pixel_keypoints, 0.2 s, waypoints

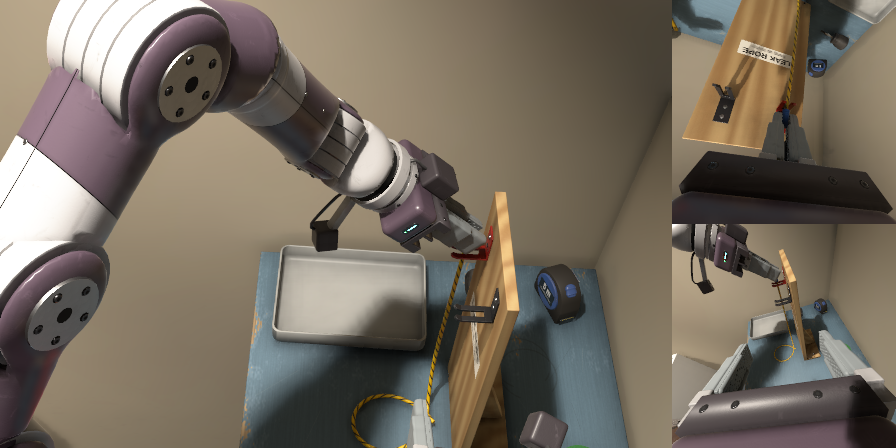R 125 179 790, 3 -35 94, 99 14 2, 94. L 138 10 941, 68 40 62, -11 -77 62, 9. Camera 1058, 4 -63 -77

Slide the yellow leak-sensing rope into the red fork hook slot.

R658896500576789500703814500 L559446505628506501633529507
